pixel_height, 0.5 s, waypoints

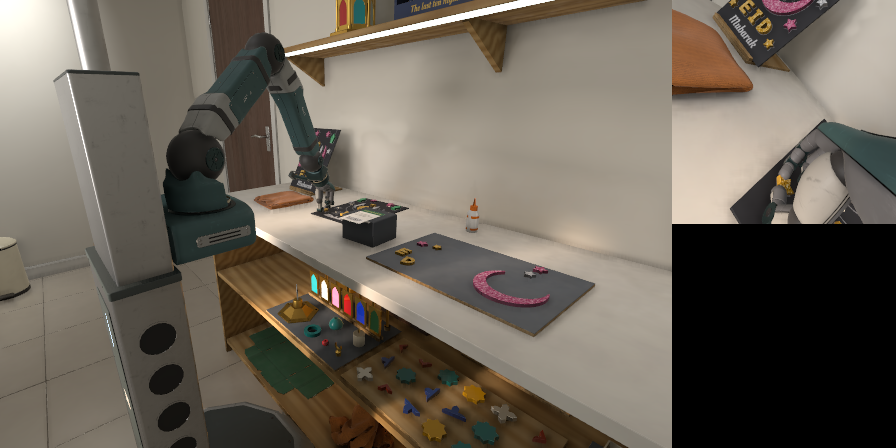R -46 376 1275, -3 100 2, 50 0 86, 5, tips 17 30 107, 19 55 108, 7 44 64. Base. Camera 379, -1 32 95, 100 2 0

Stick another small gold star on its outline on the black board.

R324210003500500500506t500495501i500505500m500500500 B500500500
